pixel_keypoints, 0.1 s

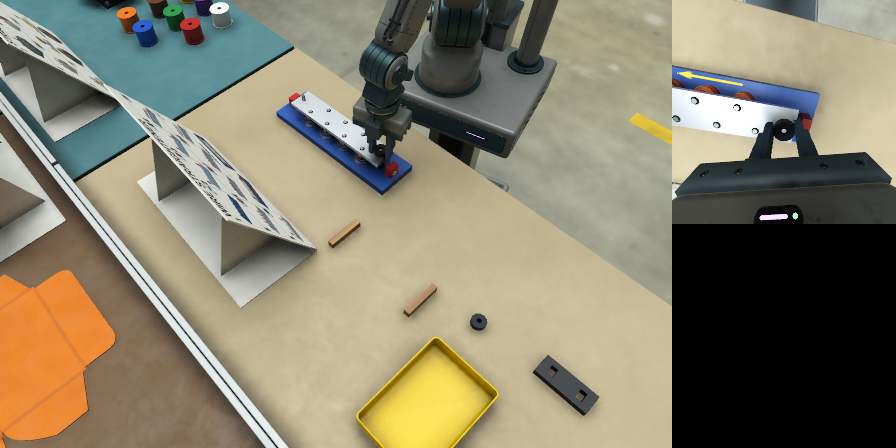R 97 -161 1077, 5 55 83, 86 39 -31, 29. Base. Camera 883, -4 -55 -83

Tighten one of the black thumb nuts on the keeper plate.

R545327500531380502557395498 B500500500
